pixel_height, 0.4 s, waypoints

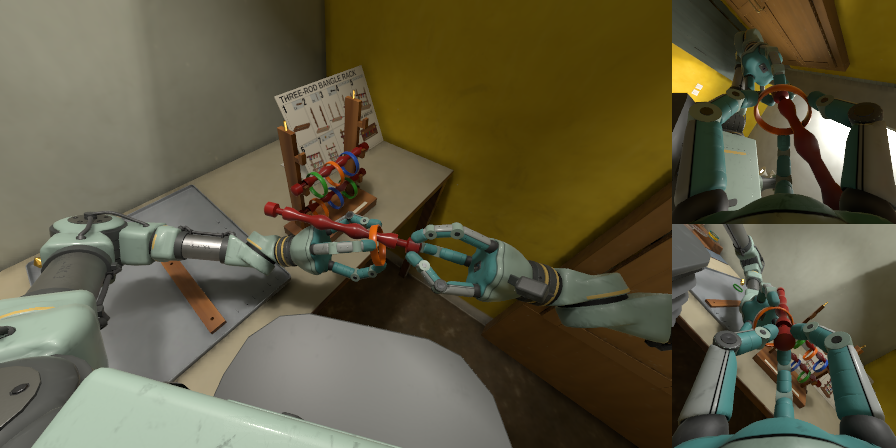R 126 304 222, -94 -6 33, 34 -25 91, 19, tips 0 -16 146, 14 9 146, -17 10 146. L 62 326 244, 92 -36 -18, 13 -15 98, 63, tips 0 38 146, 35 -20 147, -34 -20 146. Base. Head 12 48. Camera 553, 0 75 67, 100 0 0

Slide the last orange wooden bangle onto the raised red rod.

R416247249500500500485t499522487i469484477m530483479 L371245225500500500485t500498500i496502499m503501500 B500500500 E499500
